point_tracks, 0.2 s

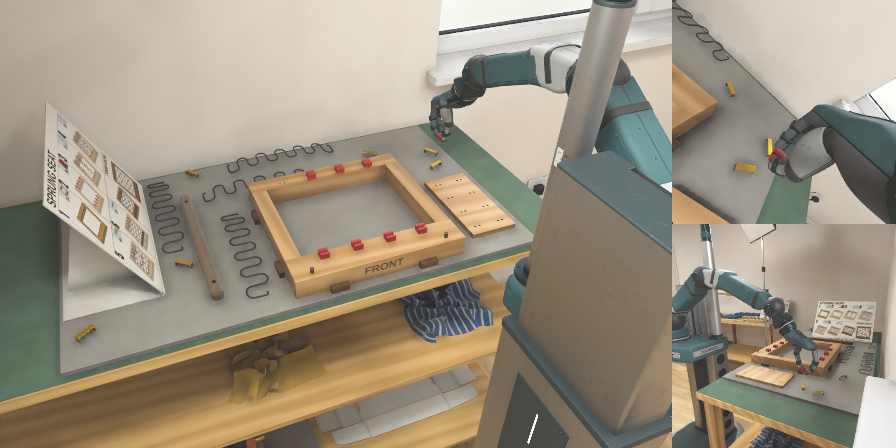R 269 -232 1497, 2 79 61, -36 -56 75, 15, tips 15 31 124, 21 61 125, 4 62 125. Base. Camera 830, -1 -79 -61
0: (444.2, 89.3, 1.424)
1: (443.1, 136.0, 1.484)
2: (436.4, 129.9, 1.510)
3: (0.015, 0.031, 0.124)
4: (0.021, 0.061, 0.125)
5: (0.004, 0.062, 0.125)
base: (0.000, 0.000, 0.000)

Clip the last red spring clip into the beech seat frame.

0: (444.1, 89.3, 1.424)
1: (441.7, 134.7, 1.489)
2: (437.7, 131.1, 1.505)
3: (0.016, 0.044, 0.120)
4: (0.020, 0.053, 0.122)
5: (0.004, 0.058, 0.123)
base: (-0.008, 0.000, 0.000)
